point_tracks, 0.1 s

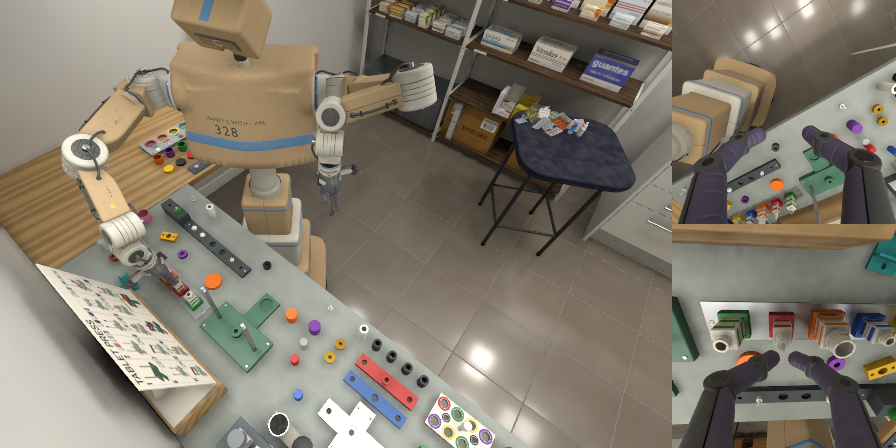R -523 169 1076, 4 45 89, -77 -56 31, 8, tips 0 -13 146, 0 12 146. L -23 -57 1018, -4 61 80, 38 75 -55, 37, tips 0 27 146, 0 -27 147. Base. Camera 1081, 4 -60 -80
0: (151.1, 263.3, 0.969)
1: (173.6, 278.8, 1.072)
2: (168.2, 273.4, 1.081)
3: (0.000, -0.013, 0.146)
4: (0.000, 0.012, 0.146)
10: (328.1, 175.6, 0.923)
11: (330.7, 211.1, 1.002)
12: (323.8, 197.5, 1.034)
13: (0.000, 0.027, 0.146)
14: (0.000, -0.027, 0.147)
base: (0.000, 0.000, 0.000)

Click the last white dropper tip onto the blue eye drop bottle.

0: (160.9, 255.2, 0.973)
1: (183.0, 272.7, 1.074)
2: (175.7, 265.5, 1.085)
3: (0.000, -0.018, 0.146)
4: (0.000, 0.017, 0.146)
10: (328.0, 175.7, 0.923)
11: (330.7, 211.1, 1.003)
12: (323.8, 197.5, 1.034)
